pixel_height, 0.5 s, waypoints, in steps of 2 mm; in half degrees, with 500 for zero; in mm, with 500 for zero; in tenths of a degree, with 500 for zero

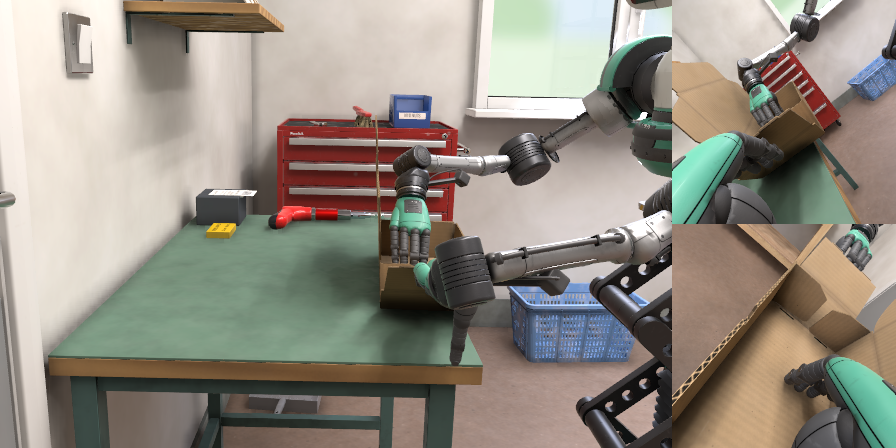R 162 358 1185, -2 100 -3, -6 -3 -100, 96, tips 15 -12 123, 21 106 124, 5 106 125, -12 107 122, -28 105 102. L 165 323 824, 3 89 46, -5 46 -89, 96, tips 15 12 123, 21 -106 124, 4 -107 125, -13 -107 121, -27 -103 103. Base. Camera 1152, 0 22 97, 100 -2 0

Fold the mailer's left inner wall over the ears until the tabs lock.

R416272393501500499492t502510503i500500500m500492502r500499500l500500500 L440283429529499499500t501500500i500500501m500500500r500500500l500498500 B500500500
